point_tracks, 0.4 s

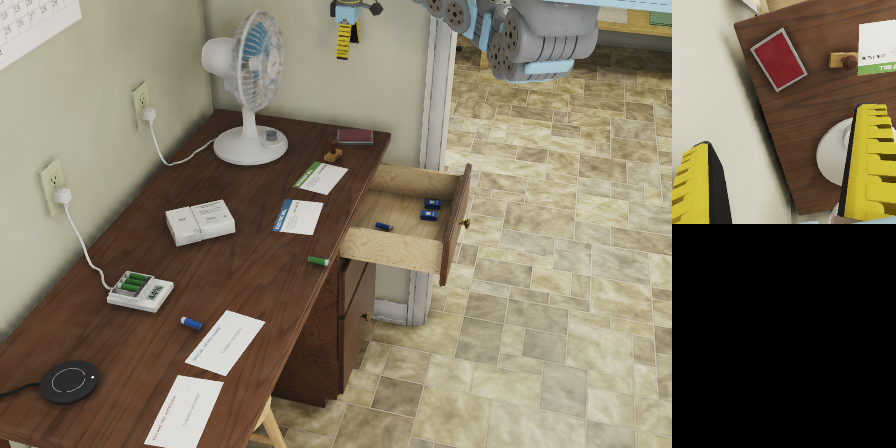R 34 -469 2081, 0 81 58, -28 56 -78, 92. Base. Camera 1262, 0 -81 -58
0: (348.0, 6.2, 2.011)
1: (352.8, 41.9, 2.125)
2: (341.8, 57.6, 2.037)
base: (0.000, 0.000, 0.000)

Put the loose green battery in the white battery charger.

0: (346.0, 9.4, 2.006)
1: (350.3, 45.4, 2.118)
2: (339.6, 60.5, 2.034)
